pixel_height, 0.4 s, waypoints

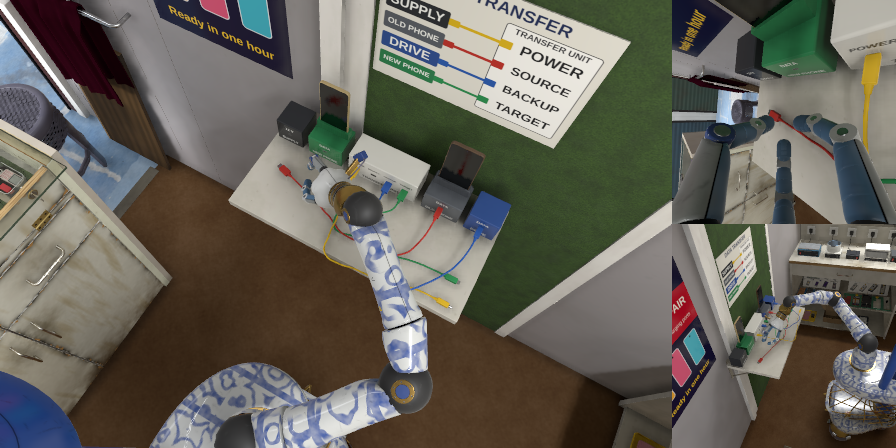R -40 1014 580, -39 64 66, 28 77 -57, 26, tips 0 -21 146, 18 10 146, -19 11 146. Base. Camera 1089, 1 91 41, 100 -1 0

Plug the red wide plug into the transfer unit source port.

R300170045504471498501t500500500i500500500m499500500 B500500500
